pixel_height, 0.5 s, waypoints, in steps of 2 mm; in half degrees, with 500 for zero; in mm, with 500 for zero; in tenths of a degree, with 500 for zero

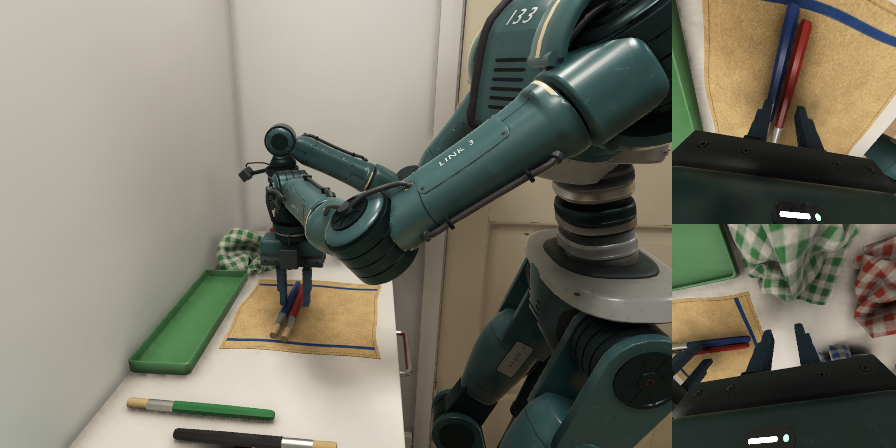R -112 341 938, 1 100 0, 3 0 100, 30. L -77 398 749, 0 100 -1, 99 0 -11, 32. Base. Camera 1208, 0 32 95, 100 0 0

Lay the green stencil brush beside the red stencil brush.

R285233433 L287294417500486500500 B500500500
